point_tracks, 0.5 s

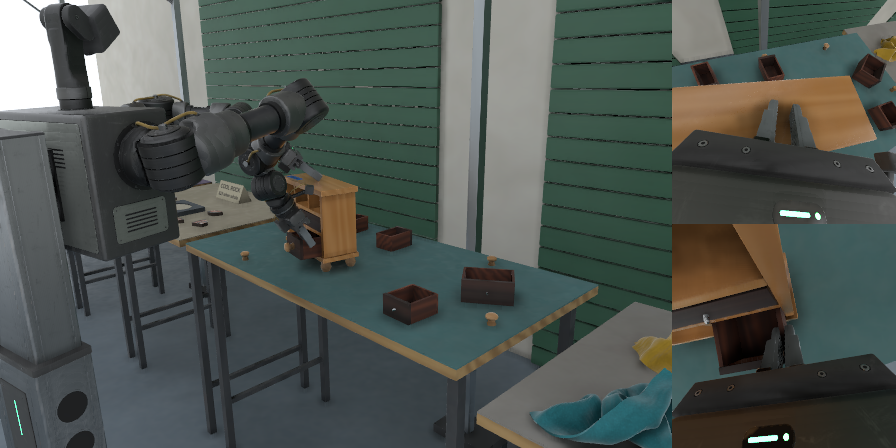R -75 50 1573, 50 73 47, 47 23 -85, 5. L -57 -145 1663, 79 55 28, 15 27 -95, 18. Base. Camera 574, -3 -96 -27
0: (285.7, 209.5, 1.516)
1: (306.6, 239.7, 1.583)
2: (310.5, 242.0, 1.562)
10: (283.2, 151.4, 1.630)
11: (316.7, 175.9, 1.645)
12: (315.2, 173.5, 1.682)
base: (0.000, 0.000, 0.000)

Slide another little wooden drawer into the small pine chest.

0: (290.3, 208.7, 1.523)
1: (310.0, 238.2, 1.596)
2: (315.9, 241.7, 1.564)
10: (284.2, 153.8, 1.634)
11: (317.1, 178.9, 1.649)
12: (315.7, 176.4, 1.685)
